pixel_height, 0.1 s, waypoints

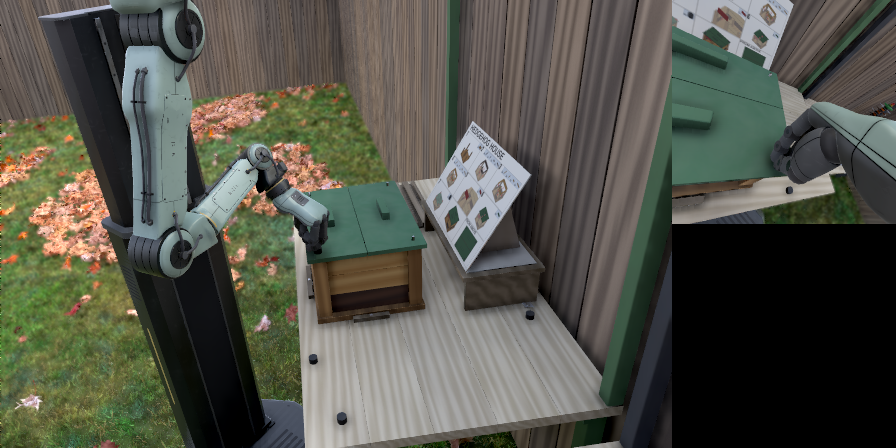R -119 683 1111, -1 100 0, 91 1 -41, 0, tips 20 47 148, 31 53 146, 6 48 142, -13 52 67. Base. Camera 897, -5 49 87, 100 9 0

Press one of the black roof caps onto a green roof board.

R315245213500500500501t505539480i495490495m500495497r500500500 B500500500
